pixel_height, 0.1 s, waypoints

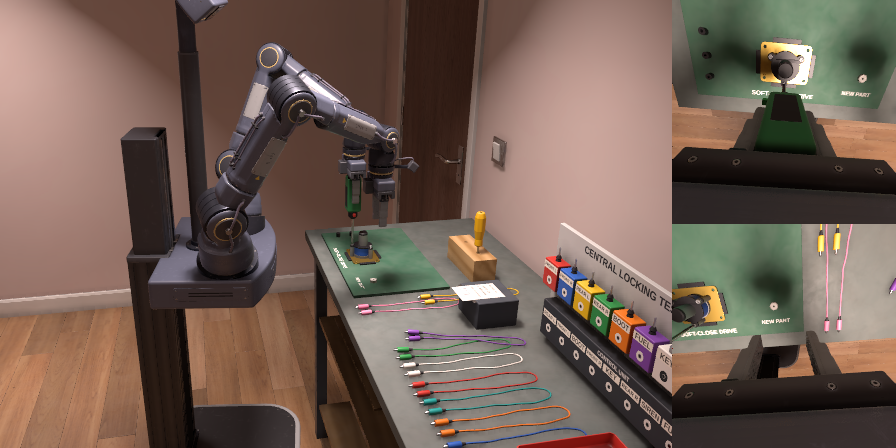R 123 617 1629, 0 100 0, 22 0 -98, 50. L 57 622 1823, 0 100 0, 21 0 -98, 42. Base. Camera 830, 0 36 93, 100 -1 0

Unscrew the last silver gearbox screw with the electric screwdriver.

R379217213 L352199196499500499490 B500500500
